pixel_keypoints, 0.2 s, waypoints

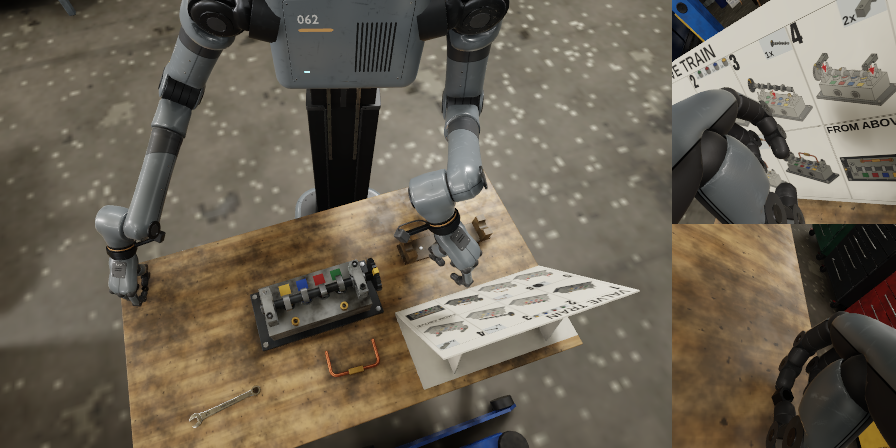R -507 176 1036, 0 44 90, -15 89 -43, 2, tips 17 32 107, 25 56 109, 6 44 70, -13 40 62. L 247 101 865, 1 46 89, -76 -57 30, 11, tips 17 -27 108, 26 -65 109, 6 -44 75, -13 -40 67. Base. Camera 1819, 0 -43 -90

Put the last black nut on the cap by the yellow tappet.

R285574489308592489306599492t501506498i500495497m500500497r500500497 L625534500603559501617574499t500501500i500500500m500500499r500500500 B500500500
